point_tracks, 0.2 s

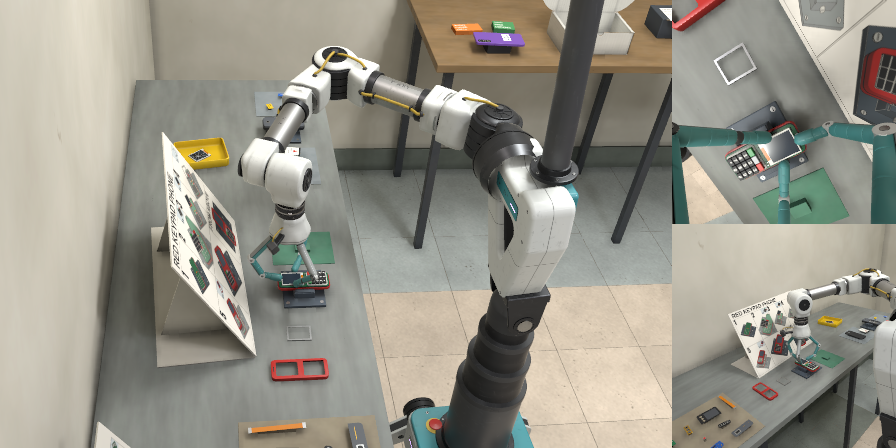R -101 135 1784, -4 79 61, -62 -50 60, 35, tips 0 -24 167, 18 11 166, -23 13 167. Camera 1266, 7 -76 -64
0: (288.7, 242.7, 1.710)
1: (295.9, 292.8, 1.767)
2: (281.0, 278.8, 1.800)
3: (0.000, -0.024, 0.167)
4: (0.018, 0.011, 0.166)
5: (-0.023, 0.013, 0.167)

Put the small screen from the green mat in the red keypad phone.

0: (289.7, 241.7, 1.698)
1: (297.7, 293.0, 1.753)
2: (281.0, 277.1, 1.791)
3: (0.000, -0.028, 0.167)
4: (0.023, 0.014, 0.166)
5: (-0.026, 0.015, 0.169)
